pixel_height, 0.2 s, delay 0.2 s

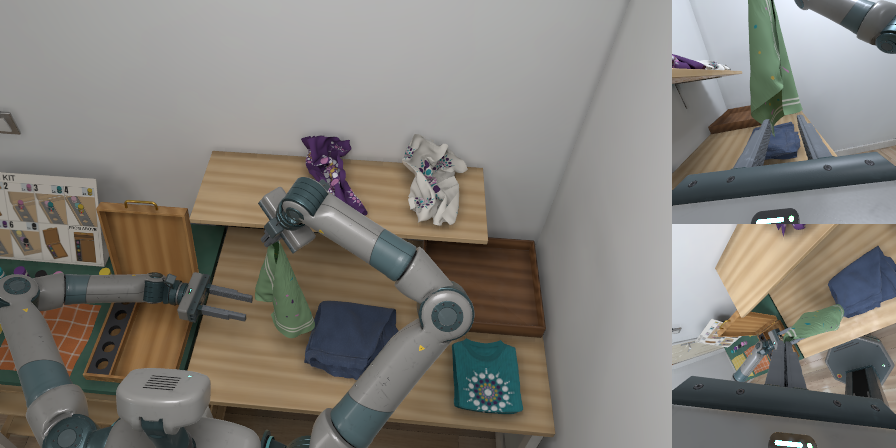R -167 1087 872, -38 87 33, 57 50 -66, 1. L -265 1414 900, 98 8 -20, -20 0 -98, 49. Base. Camera 1637, -1 76 64, 100 1 0

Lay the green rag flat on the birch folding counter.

R268239551500500500499 L255305224500528499500 B500500500
